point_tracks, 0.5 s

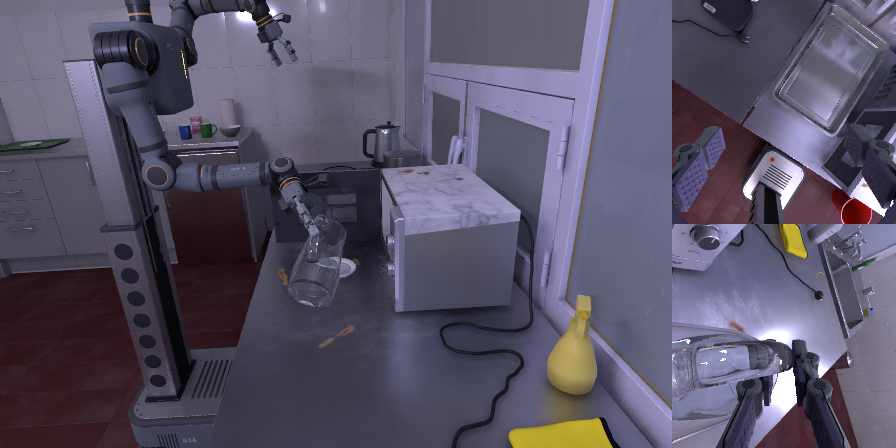R -50 20 1018, 41 71 -57, -34 -46 -82, 15. L -179 -593 1559, 45 76 47, 58 15 -80, 106. Camera 597, -6 -93 -37
0: (296.6, 197.9, 1.087)
1: (317.2, 234.6, 1.033)
2: (311.7, 228.2, 1.004)
10: (269.4, 30.9, 1.502)
11: (295.1, 59.7, 1.508)
12: (278.6, 64.9, 1.610)

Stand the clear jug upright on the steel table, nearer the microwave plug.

0: (285.1, 194.5, 1.025)
1: (302.0, 237.2, 0.980)
2: (296.8, 235.3, 0.963)
10: (269.1, 30.8, 1.503)
11: (294.8, 59.6, 1.509)
12: (278.3, 64.9, 1.610)
